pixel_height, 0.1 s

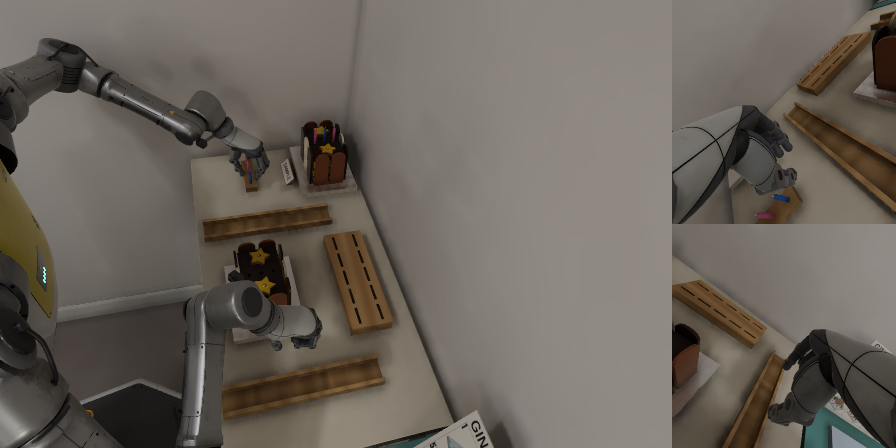R -12 916 468, 0 100 0, 97 0 25, 38, tips 12 13 134, 16 88 135, 7 47 80, -11 43 71. L -177 973 1024, 1 100 0, -100 1 1, 25, tips 15 -29 133, 26 -71 135, 6 -71 135, -11 -44 71. Base. Camera 1105, 6 75 65, 100 -8 0

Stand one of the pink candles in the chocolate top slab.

R295339189t500500500i500501500m499500500r500500500 L247162121501500501499t500500501i500502500m500501500r500500499 B500500500
